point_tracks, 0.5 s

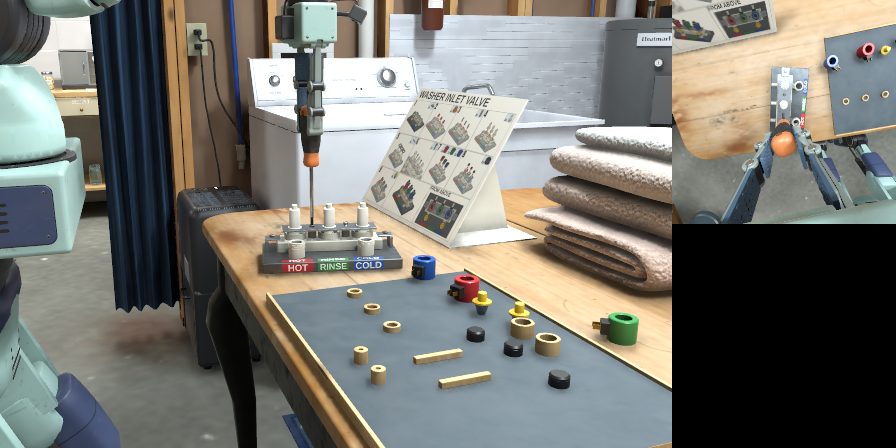R -43 -170 1102, 0 97 26, 41 23 -88, 32. Camera 1112, 0 -97 -25
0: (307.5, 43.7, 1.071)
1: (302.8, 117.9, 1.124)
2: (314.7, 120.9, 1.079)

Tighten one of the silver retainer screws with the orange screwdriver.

0: (307.2, 46.9, 1.073)
1: (311.1, 121.7, 1.112)
2: (305.0, 122.9, 1.095)
